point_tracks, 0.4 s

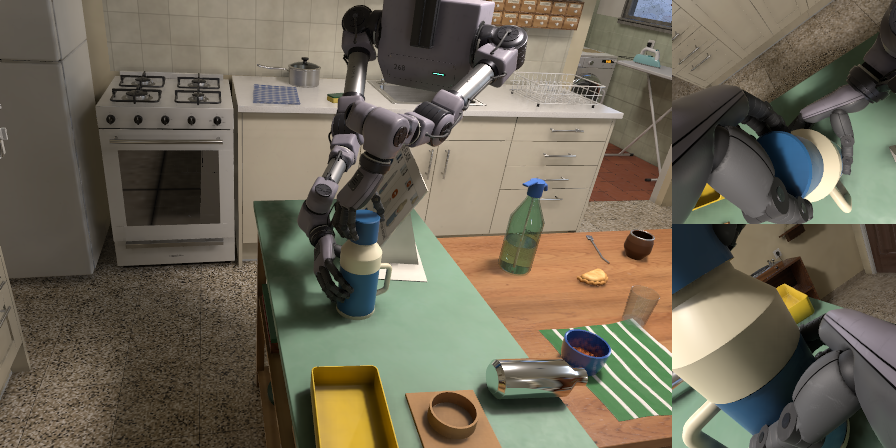R 49 132 1231, 77 63 -15, -47 38 -80, 86, tips 15 -1 125, 25 100 125, 5 99 125, -15 97 122, -38 93 107. L 62 -1 1160, 30 78 55, 91 -41 9, 66, tips 14 -7 125, 24 -87 126, 5 -89 125, -14 -81 122, -35 -81 109. Base. Camera 1582, 8 -88 -46
0: (317.0, 247.0, 1.249)
1: (365.1, 269.0, 1.274)
2: (345.7, 290.1, 1.189)
3: (0.015, -0.001, 0.125)
4: (0.025, 0.100, 0.125)
5: (0.005, 0.099, 0.125)
6: (-0.015, 0.097, 0.122)
7: (-0.038, 0.093, 0.107)
10: (347.3, 177.8, 1.094)
11: (380.3, 214.7, 1.164)
12: (345.3, 230.6, 1.156)
13: (0.014, -0.007, 0.125)
14: (0.024, -0.087, 0.126)
15: (0.005, -0.089, 0.125)
16: (-0.014, -0.081, 0.122)
17: (-0.035, -0.081, 0.109)
base: (0.000, 0.000, 0.000)

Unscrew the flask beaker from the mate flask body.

0: (317.1, 246.8, 1.249)
1: (363.9, 270.5, 1.268)
2: (347.2, 288.4, 1.195)
3: (0.017, 0.042, 0.120)
4: (0.025, 0.081, 0.128)
5: (0.005, 0.086, 0.125)
6: (-0.015, 0.089, 0.123)
7: (-0.037, 0.094, 0.107)
10: (362.4, 185.8, 1.066)
11: (367.4, 211.4, 1.180)
12: (358.6, 235.2, 1.138)
13: (0.018, -0.041, 0.120)
14: (0.022, -0.062, 0.122)
15: (0.005, -0.075, 0.123)
17: (-0.036, -0.081, 0.109)
